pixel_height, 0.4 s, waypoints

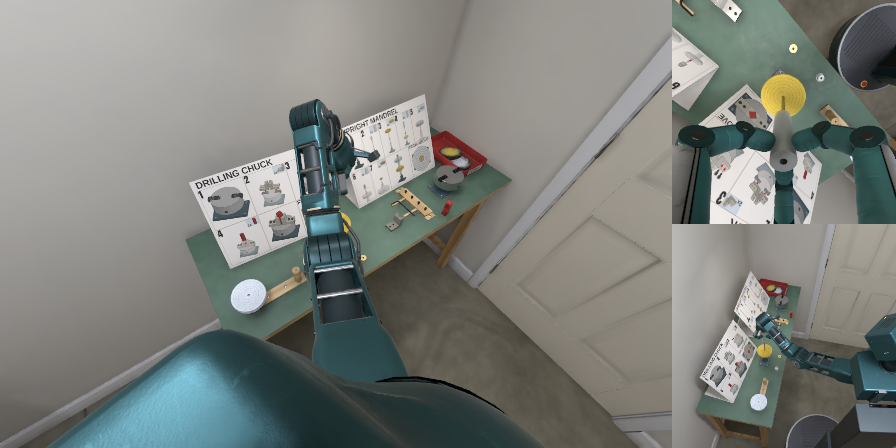R -2 535 534, 0 100 0, -66 0 -75, 18, tips 0 -18 135, 15 9 135, -15 9 135. Base. Head 46 52. Camera 825, 0 79 61, 100 0 0

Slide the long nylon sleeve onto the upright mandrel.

R334202229500500500485t500505498i491494494m508494495 B500500500
